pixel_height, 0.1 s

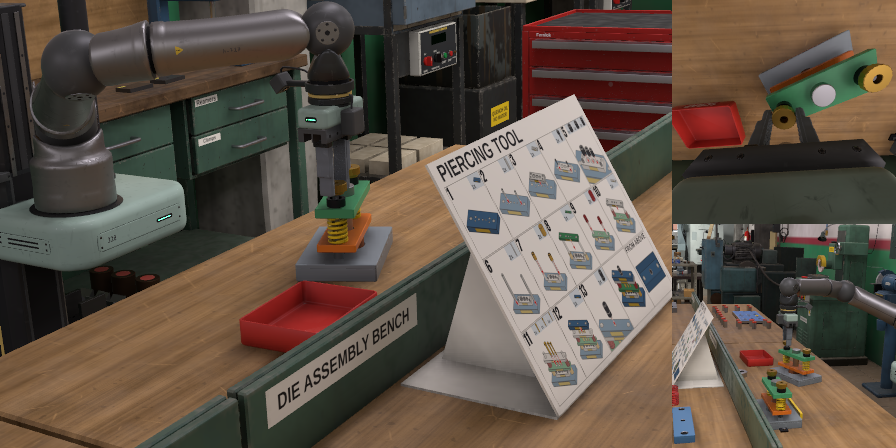R -23 413 1575, 0 100 0, 49 0 87, 33. Base. Camera 552, -2 29 96, 100 5 0

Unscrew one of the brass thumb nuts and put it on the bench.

R334181141500497500487 B500500500
